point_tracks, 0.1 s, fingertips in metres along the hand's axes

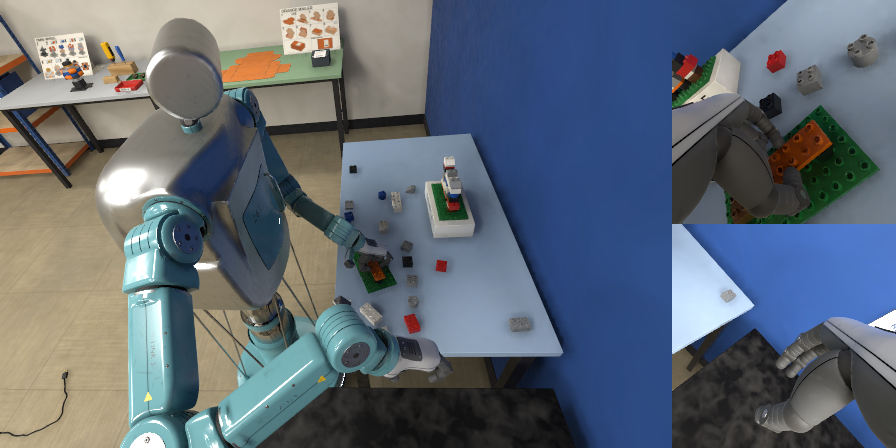R 136 265 619, 11 70 70, 99 -15 -1, 48, tips 15 15 125, 21 78 125, 4 78 125. L 125 142 1117, 6 72 69, -95 25 -18, 16, tips 17 -25 107, 18 -67 108, 6 -44 64. Base. Camera 926, -11 -70 -70
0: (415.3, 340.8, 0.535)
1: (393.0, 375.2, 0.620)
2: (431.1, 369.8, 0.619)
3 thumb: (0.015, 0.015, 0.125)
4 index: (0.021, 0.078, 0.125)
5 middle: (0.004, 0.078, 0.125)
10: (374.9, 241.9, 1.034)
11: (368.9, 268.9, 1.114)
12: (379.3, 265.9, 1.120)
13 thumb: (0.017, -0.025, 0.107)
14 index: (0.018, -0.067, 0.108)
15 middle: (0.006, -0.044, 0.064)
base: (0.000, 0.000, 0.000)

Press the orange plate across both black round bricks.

0: (415.9, 340.8, 0.535)
1: (393.5, 375.2, 0.620)
2: (431.6, 369.8, 0.619)
4 index: (0.021, 0.078, 0.126)
5 middle: (0.004, 0.079, 0.125)
10: (375.1, 244.2, 1.042)
11: (371.1, 270.1, 1.124)
12: (377.1, 268.4, 1.127)
13 thumb: (0.019, -0.039, 0.101)
14 index: (0.020, -0.052, 0.101)
